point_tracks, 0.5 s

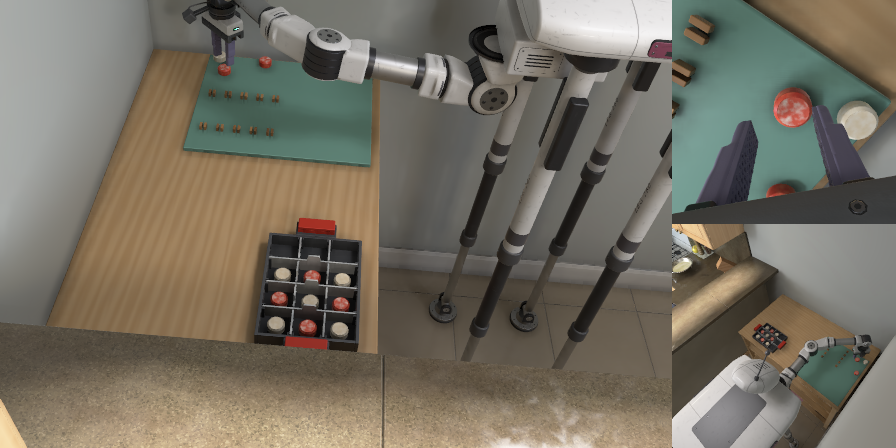R -286 -428 1815, -8 68 73, -67 -58 46, 42. Base. Camera 1140, 8 -67 -74
0: (221.0, 12.6, 1.727)
1: (230.1, 60.5, 1.801)
2: (215.5, 49.0, 1.829)
base: (0.000, 0.000, 0.000)

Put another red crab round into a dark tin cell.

0: (221.1, 18.0, 1.746)
1: (229.8, 65.2, 1.820)
2: (215.4, 53.7, 1.848)
